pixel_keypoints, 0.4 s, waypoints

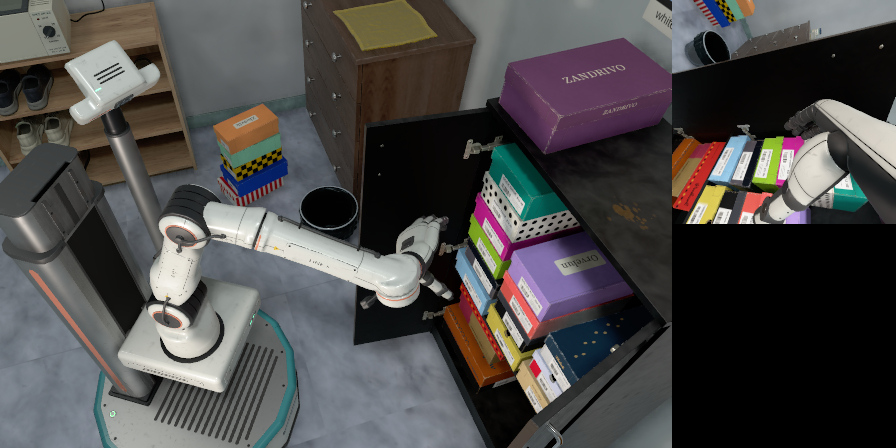R 247 94 1278, 65 33 68, -15 -82 55, 136, tips 22 -17 174, 30 151 176, 6 151 177, -18 151 172, -40 149 145. Base. Camera 1870, 0 -64 -77

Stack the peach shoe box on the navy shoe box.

R540583514553658527559570517t500500500i500500500m500500500r500500500l500500500 B500500500
